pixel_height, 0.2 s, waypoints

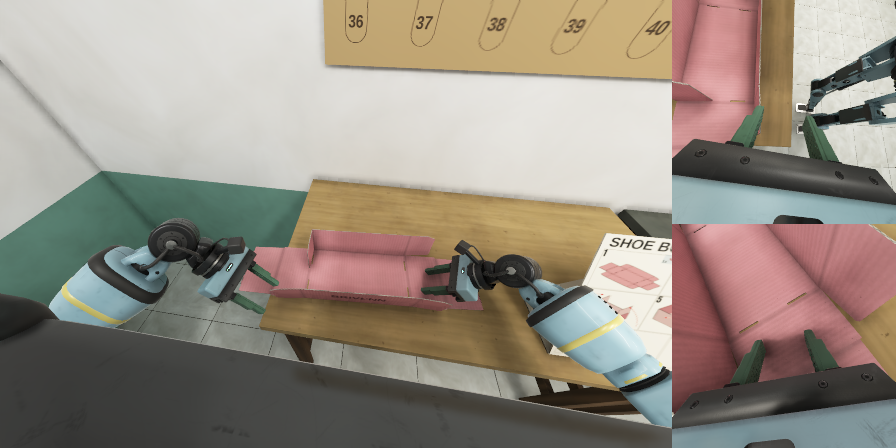R 262 577 303, -61 74 28, 42 0 91, 56. L -155 475 215, 64 75 -18, -28 2 -96, 55. Base. Camera 595, 0 74 67, 100 0 0

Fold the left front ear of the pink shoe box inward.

R427281011499500499501 L262310086499497500500 B500500500
